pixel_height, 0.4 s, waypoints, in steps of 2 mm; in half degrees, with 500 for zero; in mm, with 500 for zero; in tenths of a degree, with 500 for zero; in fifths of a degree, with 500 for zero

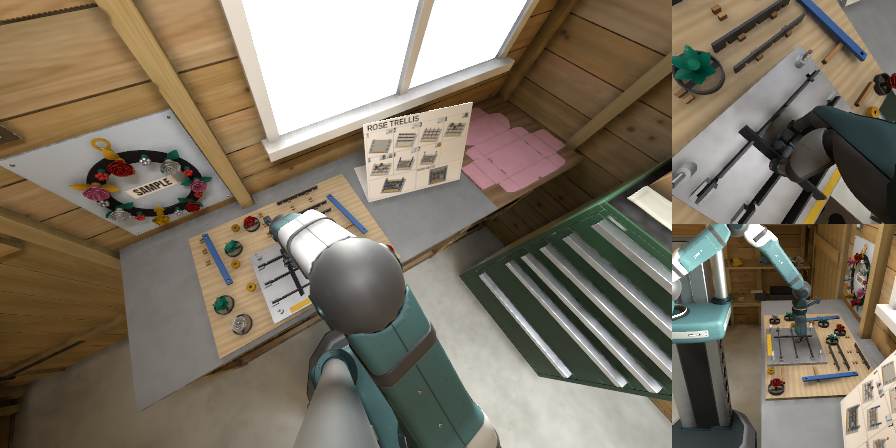R -154 736 228, -49 80 -34, 71 59 37, 12, tips 14 33 124, 24 61 125, 5 60 125. Base. Head 63 63. Camera 1585, 0 89 46, 100 0 0

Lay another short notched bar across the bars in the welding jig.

R289262426500500500502t501499500i499501500m501502500 B500500500
